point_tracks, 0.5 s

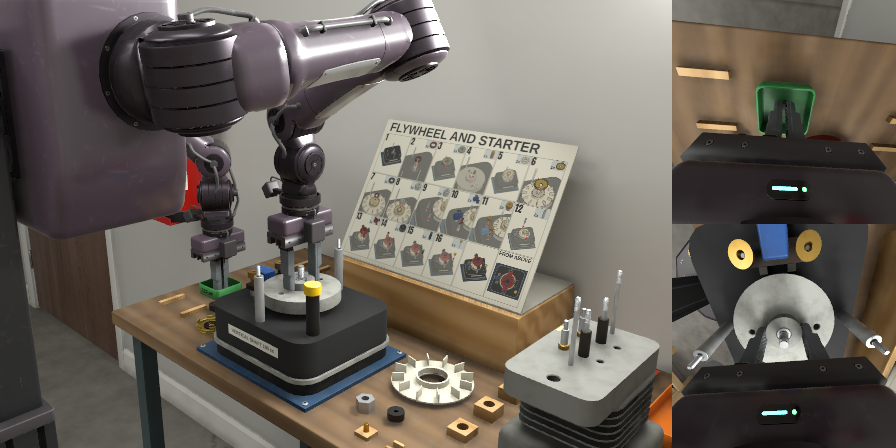R -60 95 1189, 0 95 30, 71 -21 67, 47. L -253 134 1495, 0 95 30, 70 -21 68, 5. Base. Camera 598, 0 -95 -30
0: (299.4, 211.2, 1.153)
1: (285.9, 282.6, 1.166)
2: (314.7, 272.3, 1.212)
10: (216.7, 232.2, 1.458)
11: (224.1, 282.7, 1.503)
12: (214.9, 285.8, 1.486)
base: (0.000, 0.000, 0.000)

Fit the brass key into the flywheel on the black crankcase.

0: (299.3, 204.7, 1.150)
1: (282.4, 277.5, 1.158)
2: (317.7, 265.2, 1.213)
10: (216.5, 225.9, 1.454)
11: (226.6, 275.8, 1.503)
12: (211.8, 280.7, 1.476)
